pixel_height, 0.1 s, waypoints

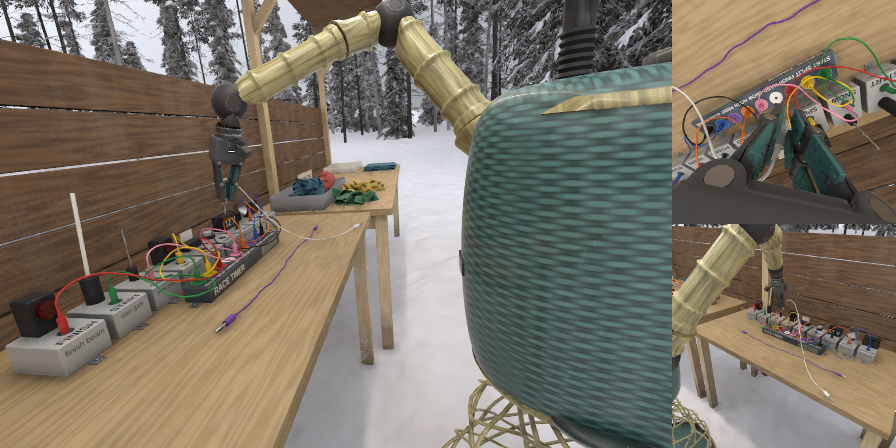R -306 125 872, -24 97 8, -80 -15 -58, 12. Base. Camera 368, -2 26 97, 100 9 0

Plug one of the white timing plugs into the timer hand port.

R223217172532486507488 B500500500
